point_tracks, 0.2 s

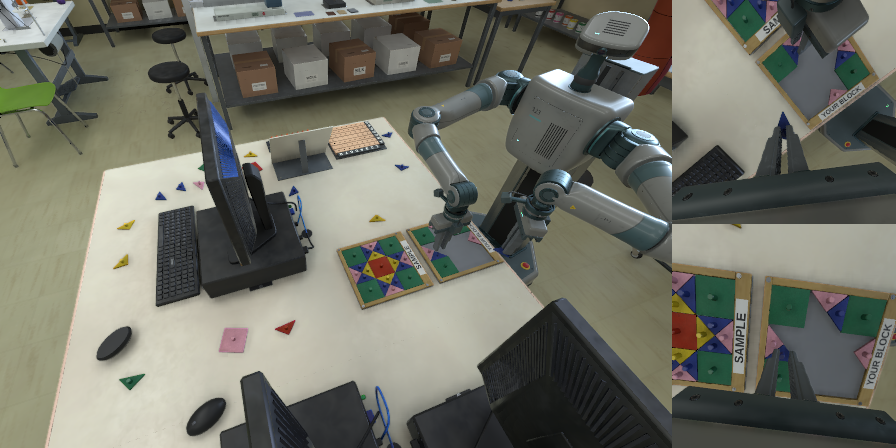R 376 79 1119, 0 65 76, 95 -24 21, 17. L 539 77 965, -1 65 76, 20 -74 64, 10. Base. Camera 959, 0 -65 -76
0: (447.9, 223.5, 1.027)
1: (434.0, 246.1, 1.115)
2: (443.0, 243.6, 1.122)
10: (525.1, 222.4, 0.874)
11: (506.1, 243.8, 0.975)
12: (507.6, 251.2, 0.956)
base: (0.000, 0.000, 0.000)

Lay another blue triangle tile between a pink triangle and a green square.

0: (444.1, 205.9, 1.044)
1: (429.5, 229.5, 1.132)
2: (440.9, 227.1, 1.139)
10: (509.5, 207.1, 0.927)
11: (492.9, 229.1, 1.026)
12: (494.3, 235.3, 1.009)
